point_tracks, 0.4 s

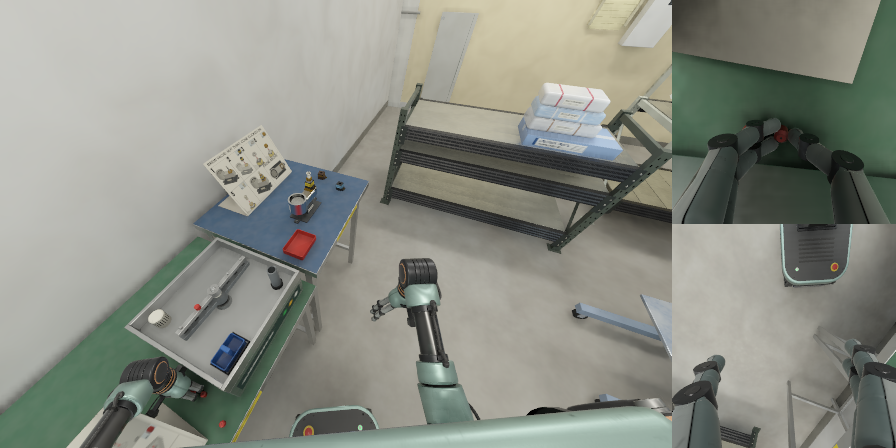R 190 274 709, 0 68 73, -100 5 -5, 126, tips 0 -75 146, 12 74 147, -12 74 147. L -454 519 720, 0 68 74, -94 -24 22, 8, tips 0 13 146, 12 -12 147, -12 -14 147. Base. Camera 1661, 0 -68 -74
0: (405.1, 294.0, 0.621)
1: (419.5, 309.8, 0.713)
2: (373.1, 313.0, 0.706)
3: (0.000, -0.075, 0.146)
4: (0.012, 0.074, 0.147)
5: (-0.012, 0.074, 0.147)
10: (170.2, 381.7, 0.632)
11: (186.8, 386.2, 0.723)
12: (194.1, 389.9, 0.717)
13: (0.000, 0.013, 0.146)
14: (0.012, -0.012, 0.147)
15: (-0.012, -0.014, 0.147)
base: (0.000, 0.000, 0.000)

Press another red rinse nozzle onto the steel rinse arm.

0: (405.1, 294.0, 0.621)
1: (419.5, 309.9, 0.713)
2: (373.0, 313.1, 0.706)
10: (170.2, 381.7, 0.632)
11: (187.9, 386.8, 0.722)
12: (193.0, 389.3, 0.718)
13: (0.000, 0.005, 0.142)
14: (0.012, -0.006, 0.144)
15: (-0.012, -0.010, 0.145)
